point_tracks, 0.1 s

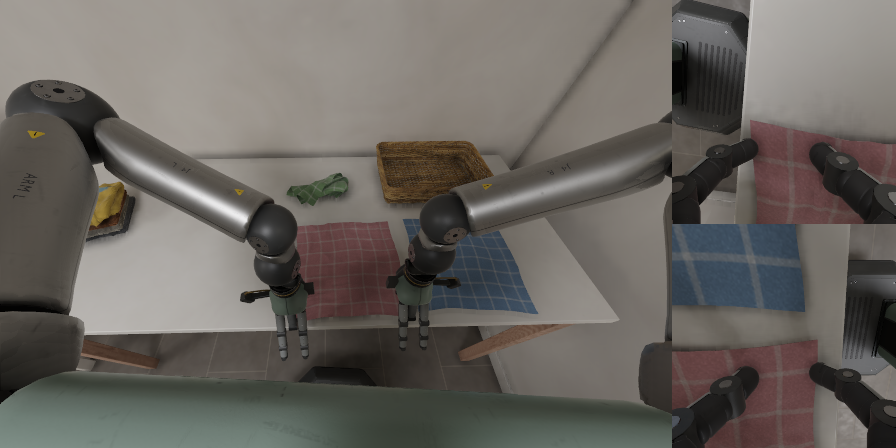R 166 196 592, 0 63 78, 4 78 -63, 37, tips 0 -28 145, 23 103 129, 0 27 147, -23 103 129. L -99 211 582, 0 62 78, -10 -78 62, 38, tips 0 28 145, 23 -101 130, 0 -27 147, -23 -103 129. Base. Camera 613, 0 -61 -79
0: (413.4, 279.6, 0.499)
1: (398.6, 289.9, 0.610)
2: (403.4, 312.1, 0.574)
3: (0.000, -0.028, 0.145)
4: (0.023, 0.103, 0.129)
5: (0.000, 0.027, 0.147)
6: (-0.023, 0.103, 0.129)
10: (287.2, 288.8, 0.488)
11: (294.9, 297.1, 0.600)
12: (294.7, 320.4, 0.564)
13: (0.000, 0.028, 0.145)
14: (0.023, -0.101, 0.130)
15: (0.000, -0.027, 0.147)
16: (-0.023, -0.103, 0.129)
base: (0.000, 0.000, 0.000)

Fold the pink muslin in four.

0: (413.5, 279.3, 0.499)
1: (398.4, 288.6, 0.612)
2: (403.7, 312.7, 0.573)
3: (0.000, -0.031, 0.145)
5: (0.000, 0.028, 0.147)
10: (287.4, 288.3, 0.488)
11: (295.2, 295.5, 0.602)
12: (294.8, 320.6, 0.564)
13: (0.000, 0.030, 0.145)
14: (0.023, -0.103, 0.129)
15: (0.000, -0.029, 0.146)
